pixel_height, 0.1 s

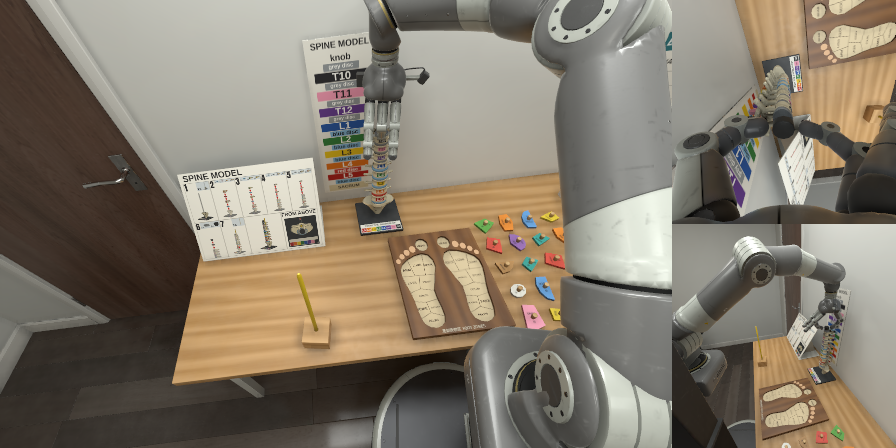R 85 487 718, 0 100 0, -14 0 -99, 36, tips 0 -31 158, 30 124 157, 0 29 160, -30 125 157. Base. Camera 858, -6 77 63, 100 8 0

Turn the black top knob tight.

R381128371500501500498t500502500i500500500m500498501r500500501
